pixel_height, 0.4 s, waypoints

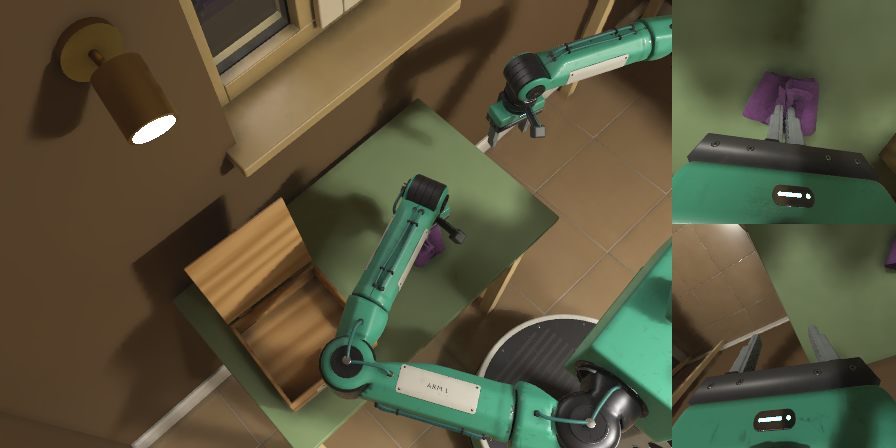R 302 1287 777, -1 100 -1, -89 -1 -45, 70. L 102 1378 567, 1 100 -1, -81 0 -59, 5. Camera 1422, -6 91 40, 100 7 0

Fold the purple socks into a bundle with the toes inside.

R507133134500500500500 L420236042500500500495
